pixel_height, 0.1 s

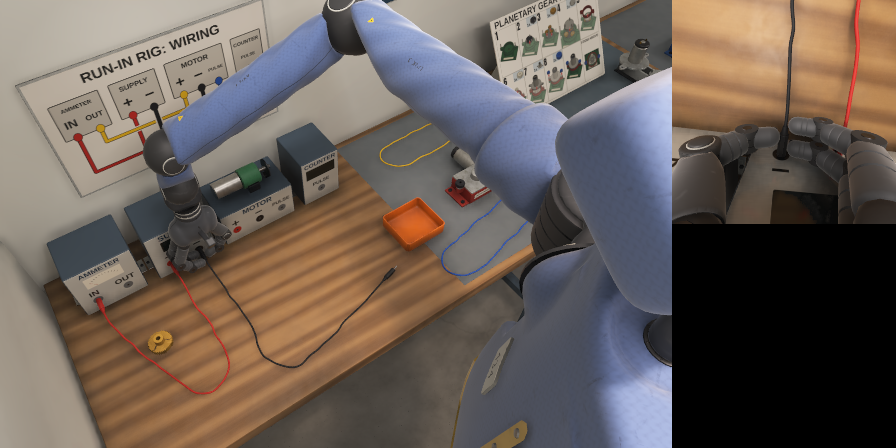R -347 1106 771, -2 100 1, -80 -1 -61, 9, tips 0 -17 158, 15 14 159, -15 15 159. Base. Camera 1142, -2 79 62, 100 3 0

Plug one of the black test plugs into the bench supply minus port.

R203257040499500499512t500495501i500506501m500506501 B500500500
